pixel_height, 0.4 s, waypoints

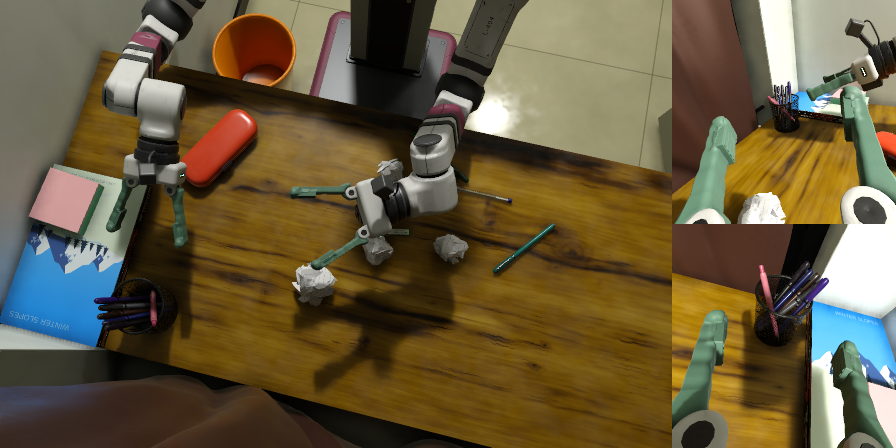R -328 944 190, -21 44 -88, -97 0 23, 100. L -64 893 184, -95 -9 -31, -29 -14 95, 100. Camera 1087, -2 98 21, 100 2 0

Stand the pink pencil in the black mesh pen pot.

done
